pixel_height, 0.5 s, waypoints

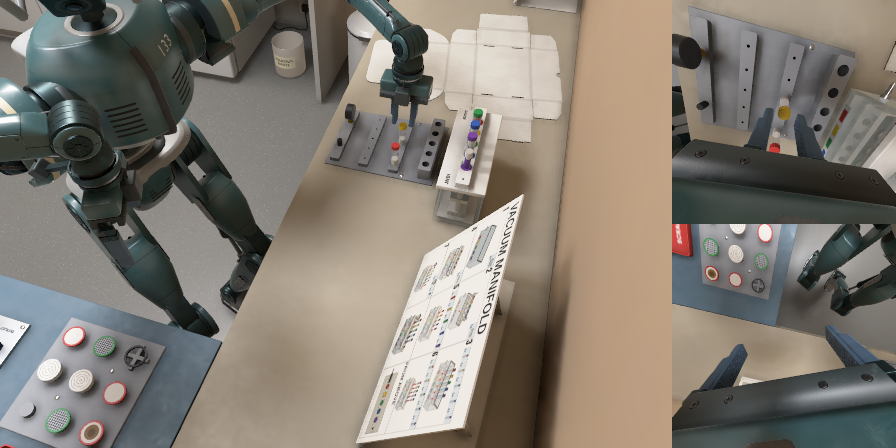R -356 684 529, -1 100 -1, -15 1 99, 110. L 125 894 1001, -1 100 0, 95 1 -31, 31. Base. Camera 992, -3 79 61, 100 4 0

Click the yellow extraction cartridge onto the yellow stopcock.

R128228308 L402126075 B500500500
